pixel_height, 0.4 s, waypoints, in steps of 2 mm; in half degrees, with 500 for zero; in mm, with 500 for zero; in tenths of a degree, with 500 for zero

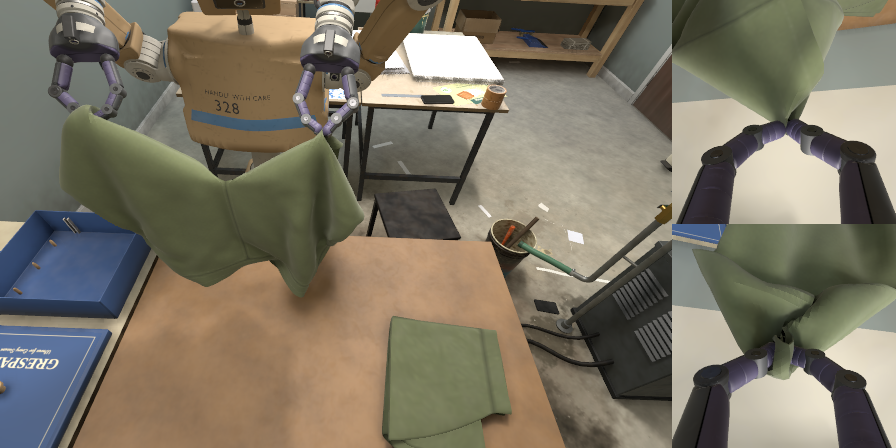R -363 293 458, 14 64 -76, 98 0 19, 0, tips 0 -10 145, 0 6 142. L -11 291 450, -9 64 -76, 99 0 -12, 0, tips 0 10 143, 0 -6 143. Base. Camera 1630, 3 75 66, 100 -4 0

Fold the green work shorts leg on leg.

R092117668500500500500t500524487i500473483 L321127669500500500501t500479489i500528483 B500500500
